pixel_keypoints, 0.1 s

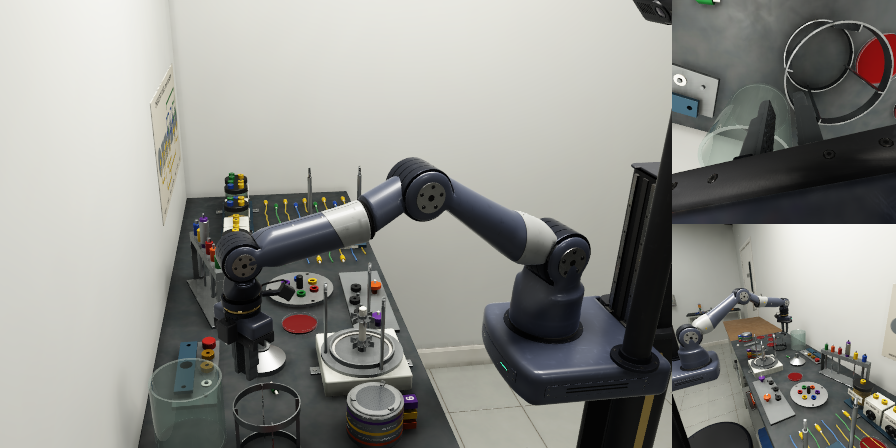R -161 260 1173, 0 92 39, 71 28 -65, 22. Base. Camera 1713, 0 -92 -39

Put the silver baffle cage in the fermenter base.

R406631500 B500500500
